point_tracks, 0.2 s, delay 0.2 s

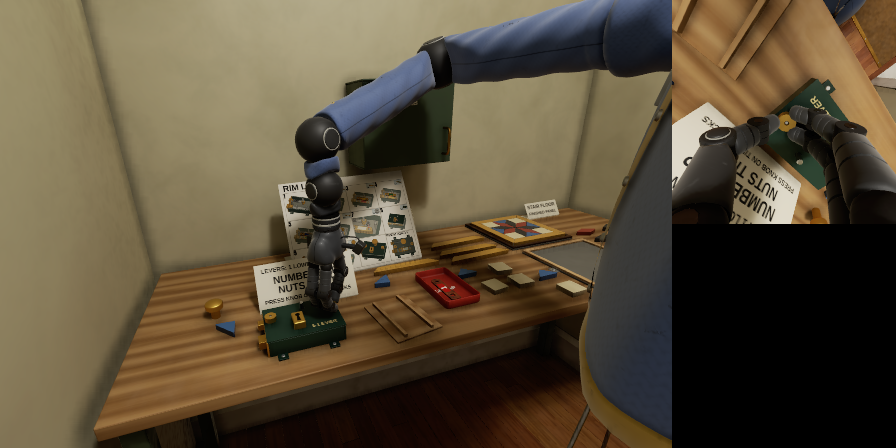R -11 173 768, 5 94 34, -47 32 -82, 10, tips 0 -17 176, 15 16 177, -15 16 177. Base. Camera 484, -5 -94 -34
0: (327.2, 250.8, 0.727)
1: (333.2, 294.7, 0.781)
2: (326.8, 301.4, 0.756)
3: (0.000, -0.017, 0.176)
4: (0.015, 0.016, 0.177)
5: (-0.015, 0.016, 0.177)
base: (0.000, 0.000, 0.000)

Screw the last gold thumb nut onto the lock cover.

0: (328.2, 251.3, 0.725)
1: (335.5, 297.8, 0.768)
2: (327.0, 299.5, 0.763)
3: (0.000, 0.007, 0.164)
4: (0.015, -0.003, 0.169)
5: (-0.015, -0.002, 0.170)
